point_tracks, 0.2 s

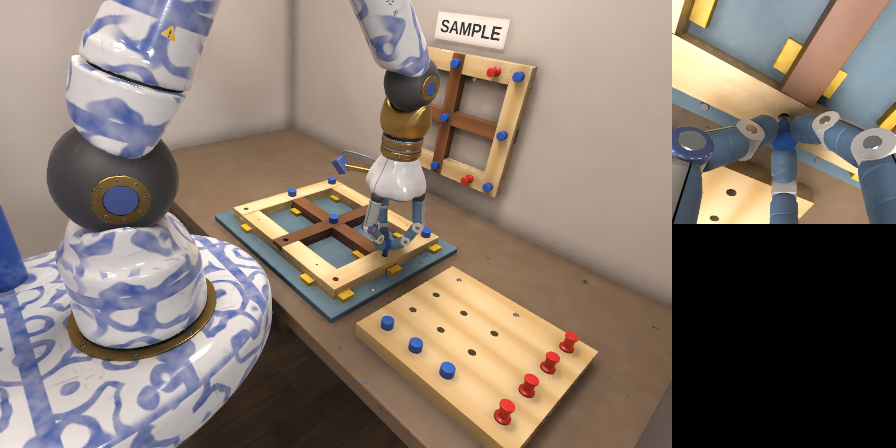R 84 26 678, -7 86 51, 76 -29 59, 11, tips 0 -13 146, 11 7 146, -13 7 146. Base. Camera 1276, 6 -86 -51
0: (396.3, 171.6, 0.617)
1: (379.1, 241.6, 0.669)
2: (392.1, 235.7, 0.688)
3: (0.000, -0.013, 0.146)
4: (0.011, 0.007, 0.146)
5: (-0.013, 0.007, 0.146)
base: (0.000, 0.000, 0.000)

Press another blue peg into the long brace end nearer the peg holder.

0: (395.6, 176.2, 0.621)
1: (381.0, 244.2, 0.676)
2: (389.3, 240.4, 0.688)
3: (0.000, 0.003, 0.138)
4: (-0.009, -0.003, 0.133)
5: (0.008, -0.005, 0.132)
